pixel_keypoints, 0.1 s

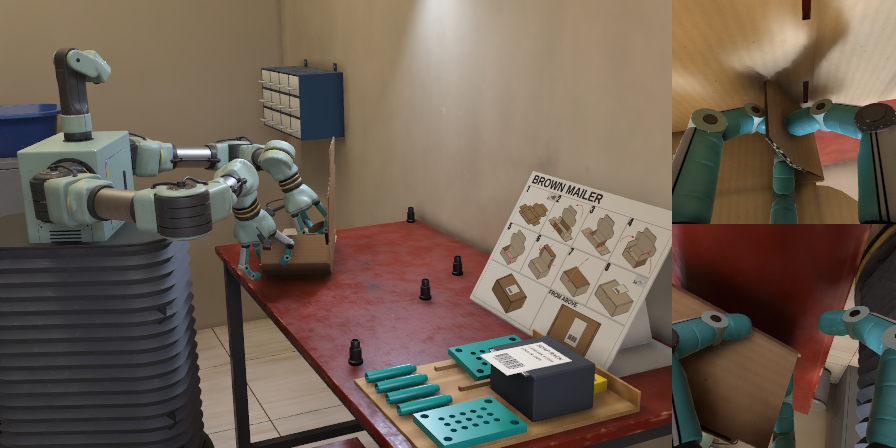R -157 93 1791, 23 78 58, -97 14 20, 60, tips 0 -37 137, 34 19 140, -33 19 140. L -45 35 2065, 44 86 27, -31 -13 94, 0, tips 0 11 128, 4 -4 133, -6 -4 132. Base. Camera 604, -3 -96 -26

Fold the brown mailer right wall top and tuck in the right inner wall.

R409495506444547507414560503t500502499i500500500m500500501 L463466501480524505483527499t500486493i479514476m524514475 B500500500
